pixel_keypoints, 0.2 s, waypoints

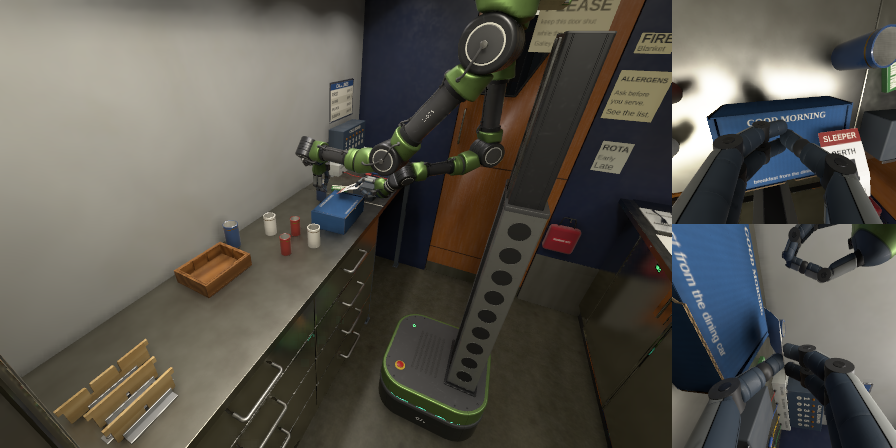R 105 -171 1375, -81 -15 57, -15 -89 -44, 0, tips 0 -7 145, 12 6 147, -12 6 147. L -54 -157 1338, 8 75 66, 53 -59 61, 0, tips 0 4 145, 12 -5 146, -12 -4 147. Base. Camera 1580, 2 -86 -51

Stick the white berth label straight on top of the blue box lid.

R537450468513451469512445469t500504498i500496498m500496498 L484410500488443500486447500t500498500i500501500m500502499 B500500500
